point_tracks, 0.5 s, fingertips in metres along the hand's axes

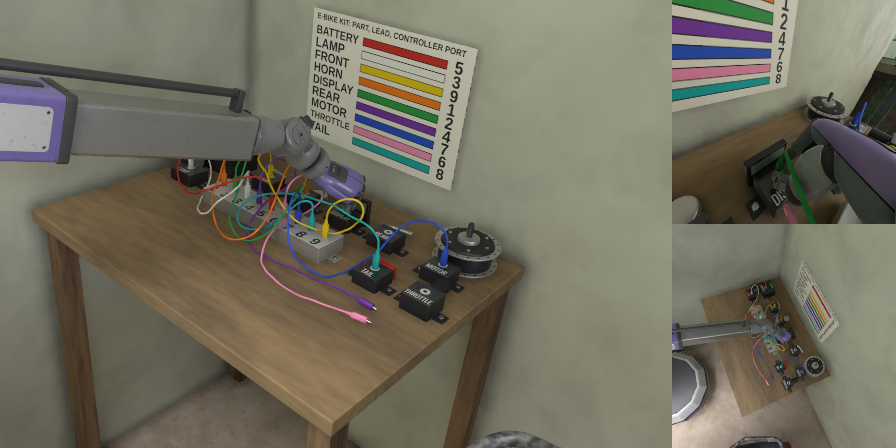R 22 -46 1358, 0 53 85, 98 17 -11, 0, tips 15 39 121, 16 60 122, 7 32 69, -8 28 64, -17 31 56. Base. Camera 663, 9 -87 -48
0: (346.1, 166.1, 1.257)
1: (340.6, 200.1, 1.359)
2: (350.0, 201.7, 1.357)
3 thumb: (0.015, 0.039, 0.121)
4 index: (0.016, 0.060, 0.122)
5 middle: (0.007, 0.032, 0.069)
6 ring: (-0.008, 0.028, 0.064)
7 little: (-0.017, 0.031, 0.056)
base: (0.000, 0.000, 0.000)

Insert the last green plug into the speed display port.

0: (348.5, 169.0, 1.262)
1: (341.0, 203.5, 1.363)
2: (350.2, 205.4, 1.361)
3 thumb: (0.019, 0.067, 0.107)
4 index: (0.021, 0.031, 0.110)
6 ring: (-0.008, 0.029, 0.063)
7 little: (-0.016, 0.031, 0.056)
